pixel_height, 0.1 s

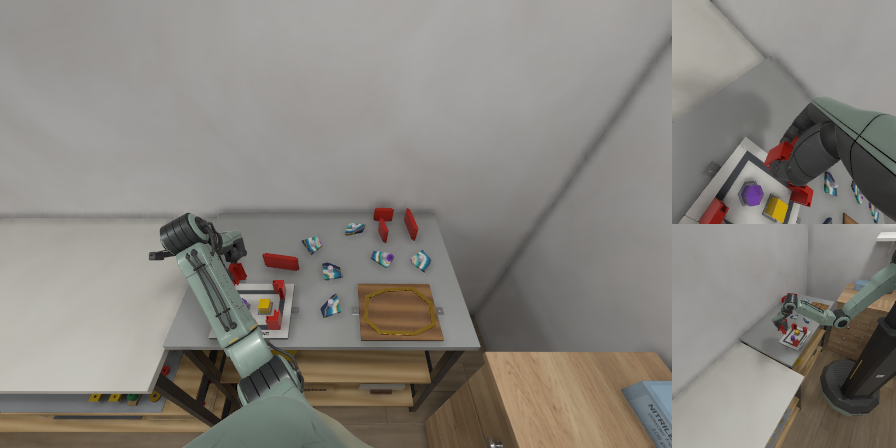R -294 663 481, 13 98 -13, -2 13 99, 16, tips 19 31 148, 21 78 150, 8 54 76, -14 51 67. Base. Head 56 45. Camera 778, 0 71 71, 100 0 0

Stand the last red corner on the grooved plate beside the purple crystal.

R224277088499503499485t501511498i501490497m500499501r500500500 B500500500
